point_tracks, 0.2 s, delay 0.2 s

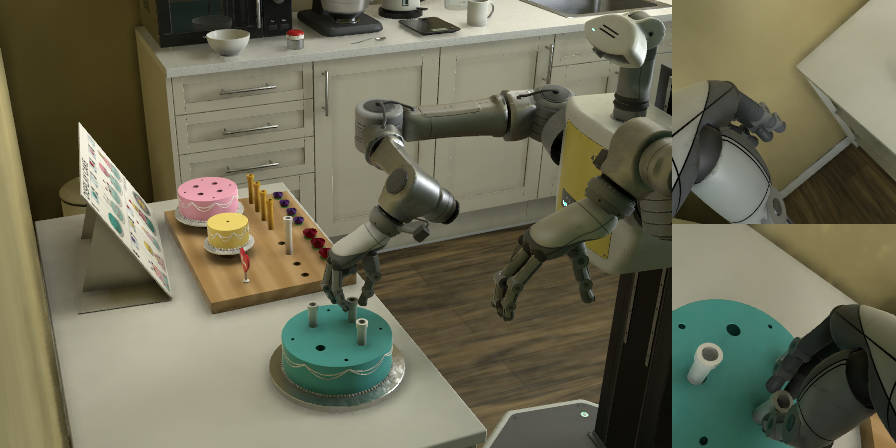R 30 139 1559, 0 89 45, -98 10 -19, 18, tips 15 32 134, 26 64 136, 7 68 135, -12 47 60. L 278 98 1145, 0 89 45, 97 -10 21, 104, tips 9 10 133, 25 -112 135, 6 -113 135, -11 -113 131. Base. Camera 947, -1 -89 -45
0: (351.6, 241.3, 1.505)
1: (361.4, 298.3, 1.563)
2: (341.1, 300.7, 1.555)
3: (0.015, 0.032, 0.134)
4: (0.026, 0.064, 0.136)
5: (0.007, 0.068, 0.135)
6: (-0.012, 0.047, 0.060)
10: (553.0, 215.4, 1.091)
11: (584.9, 290.3, 1.158)
12: (499.7, 301.5, 1.133)
13: (0.009, 0.010, 0.133)
14: (0.025, -0.112, 0.135)
15: (0.006, -0.113, 0.135)
16: (-0.011, -0.113, 0.131)
base: (0.000, 0.000, 0.000)

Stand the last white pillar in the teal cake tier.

0: (350.6, 228.8, 1.499)
1: (364.3, 286.0, 1.558)
2: (336.1, 289.3, 1.548)
3: (0.015, 0.026, 0.134)
4: (0.026, 0.075, 0.136)
5: (0.007, 0.076, 0.135)
6: (-0.011, 0.044, 0.070)
10: (553.0, 215.3, 1.091)
11: (584.9, 290.1, 1.158)
12: (499.6, 301.3, 1.133)
